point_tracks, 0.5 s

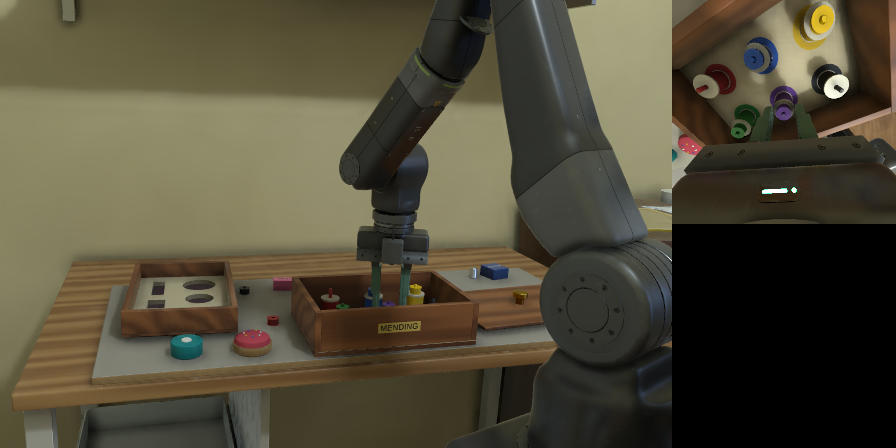R 86 127 1023, -4 97 22, 99 6 -9, 31. Base. Camera 421, 4 -97 -22
0: (392.6, 229.6, 0.997)
1: (372.2, 300.5, 1.025)
2: (404.0, 302.7, 1.021)
base: (0.000, 0.000, 0.000)

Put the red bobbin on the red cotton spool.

0: (379.7, 202.7, 0.993)
1: (358.5, 274.1, 1.024)
2: (392.8, 277.2, 1.015)
